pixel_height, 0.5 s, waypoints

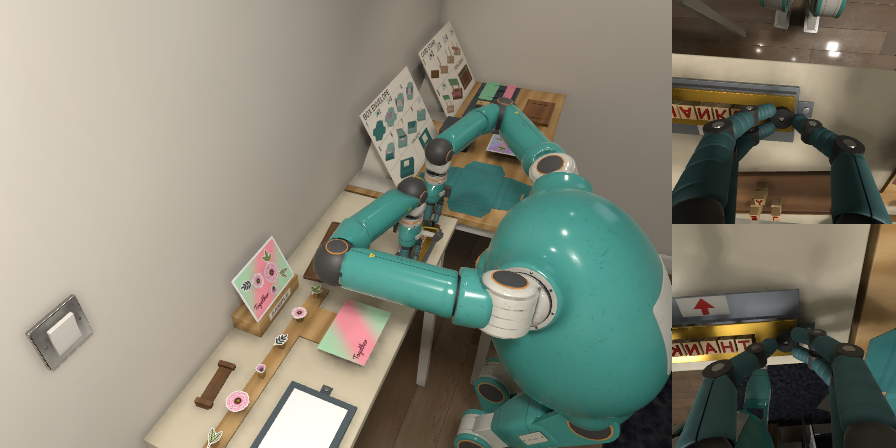R 248 929 1172, 0 100 3, 44 -3 90, 15, tips 0 -16 145, 12 16 147, -12 16 146. L 163 931 995, 2 100 4, -42 4 -91, 16, tips 0 16 145, 12 -17 147, -12 -17 146. Base. Camera 976, -2 62 78, 100 3 0

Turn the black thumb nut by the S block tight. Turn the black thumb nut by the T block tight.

R431219049501399500508t500496500i500504500m500504500 L408261048499400501508t500505500i500496500m500496500 B500500500
